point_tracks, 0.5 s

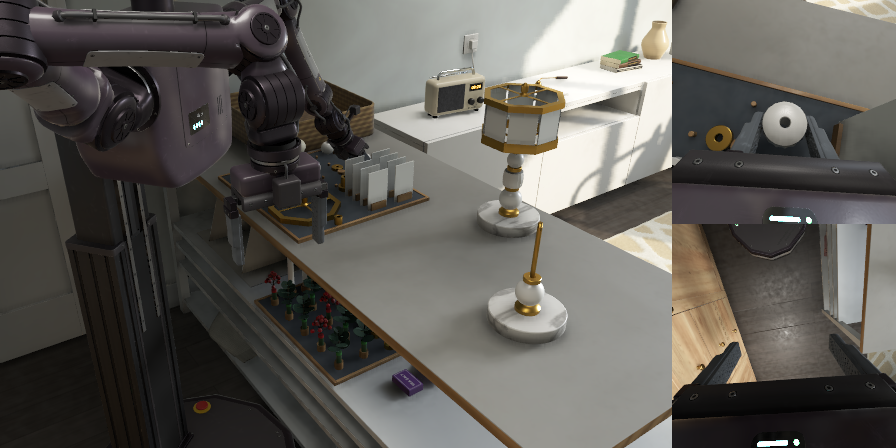R -79 28 938, 0 88 48, 88 -23 41, 110. L 78 -185 2004, 46 46 76, 70 34 -63, 50. Base. Camera 1594, -1 -88 -48
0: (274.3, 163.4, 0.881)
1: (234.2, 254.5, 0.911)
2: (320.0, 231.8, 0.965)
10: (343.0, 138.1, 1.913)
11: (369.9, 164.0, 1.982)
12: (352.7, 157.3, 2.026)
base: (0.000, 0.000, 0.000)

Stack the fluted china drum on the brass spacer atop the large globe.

0: (273.4, 163.6, 0.880)
1: (233.4, 254.8, 0.911)
2: (319.3, 232.0, 0.964)
10: (353.0, 106.6, 1.808)
11: (381.8, 135.6, 1.870)
12: (367.6, 129.9, 1.913)
